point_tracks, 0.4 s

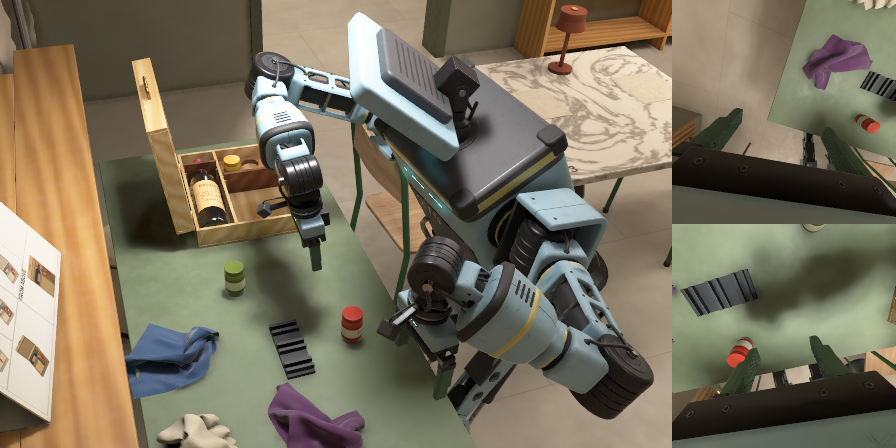R -53 63 1584, 7 76 64, -30 -60 74, 70. L 136 226 1184, -4 78 62, -43 -58 70, 110. Base. Camera 1192, 3 -78 -62
0: (304.8, 209.2, 1.506)
1: (316.2, 265.8, 1.550)
2: (304.8, 239.5, 1.617)
10: (428.1, 310.5, 1.110)
11: (399.7, 335.7, 1.230)
12: (440.8, 393.1, 1.139)
base: (0.000, 0.000, 0.000)

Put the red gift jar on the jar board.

0: (330.9, 236.2, 1.472)
1: (341.5, 293.6, 1.515)
2: (328.8, 265.7, 1.582)
10: (428.3, 310.4, 1.109)
11: (399.8, 335.6, 1.229)
12: (440.9, 393.0, 1.139)
